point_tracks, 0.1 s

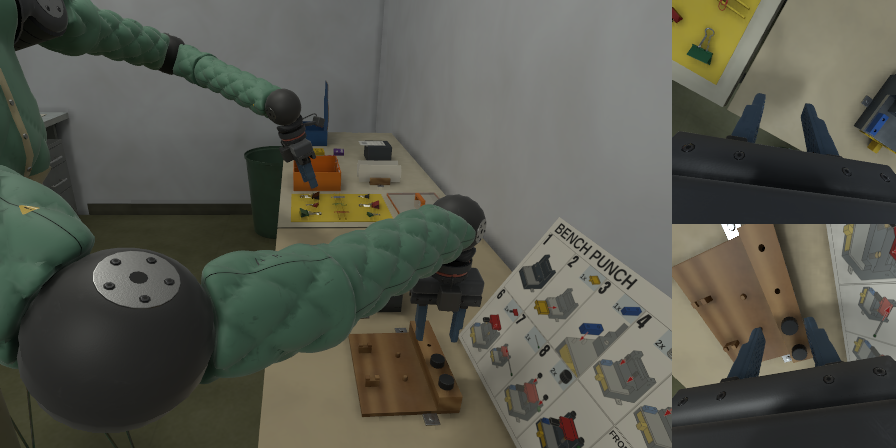R 173 186 764, -4 90 43, 100 5 -1, 48. L -71 -118 1201, 28 81 52, 41 39 -83, 44. Base. Camera 1349, 3 -91 -41
0: (445.9, 272.0, 0.712)
1: (416.2, 330.7, 0.765)
2: (455.7, 332.6, 0.764)
10: (294.0, 138.8, 1.139)
11: (312.9, 182.8, 1.175)
12: (304.4, 175.6, 1.227)
base: (0.000, 0.000, 0.000)

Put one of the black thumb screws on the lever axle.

0: (449.1, 278.0, 0.705)
1: (419.5, 338.1, 0.755)
2: (459.7, 339.9, 0.753)
10: (294.1, 138.8, 1.139)
11: (313.0, 182.8, 1.175)
12: (304.5, 175.6, 1.227)
